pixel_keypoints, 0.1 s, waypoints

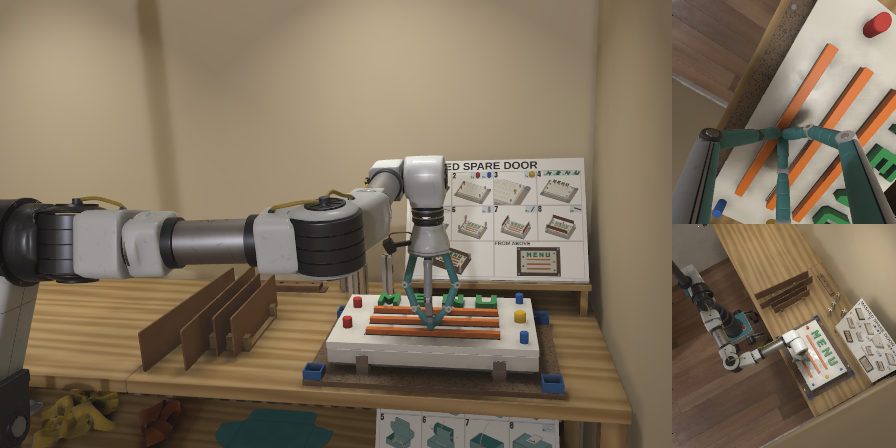R 186 194 1265, 6 97 25, 20 -25 95, 1, tips 0 -11 195, 4 1 194, -4 1 194. Base. Camera 609, -6 -97 -25

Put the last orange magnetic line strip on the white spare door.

R589530499590625486592610511t500488505i516511506m484511506 B500500500
